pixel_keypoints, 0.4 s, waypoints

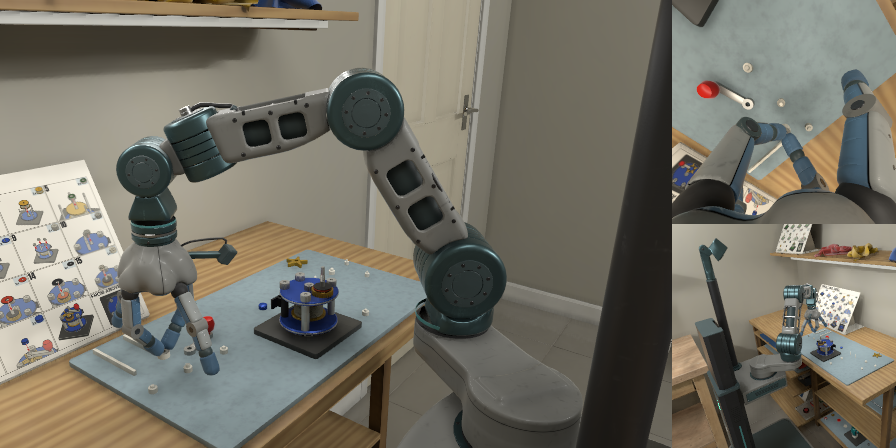R -252 171 853, -3 95 32, -59 24 -77, 0, tips 0 -9 156, 102 0 154, 0 9 157, -104 0 153. Base. Camera 507, 2 -95 -32

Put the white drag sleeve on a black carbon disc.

R377503527385613527376620527t500511494i496500502m500481488r501500500 B500500500
